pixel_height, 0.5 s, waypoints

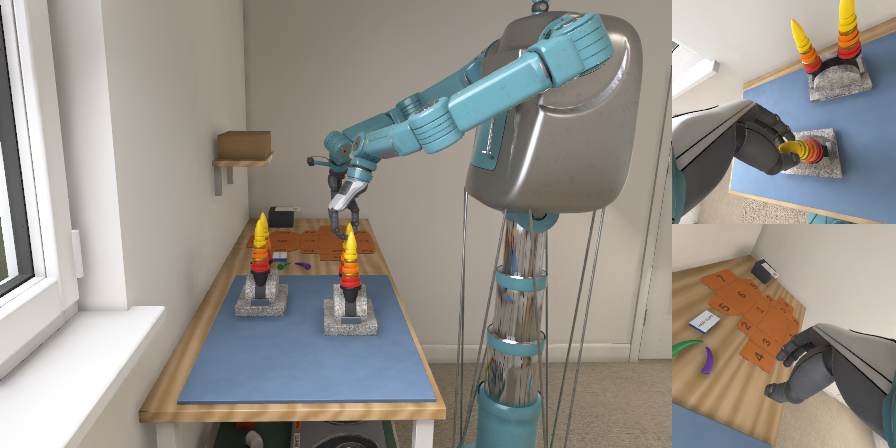R 1 331 1715, 0 100 0, 8 0 100, 40, tips 15 19 125, 24 74 126, 6 74 126. L 36 337 1330, 23 96 16, 79 -27 55, 16, tips 16 -30 124, 25 -61 126, 6 -62 125. Base. Camera 573, 0 23 97, 100 -1 0

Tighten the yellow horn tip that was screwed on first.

R334201241500500500501t500500500i500500500m500500500 L348231236501620500484t503466484i496518493m499517492 B500500500
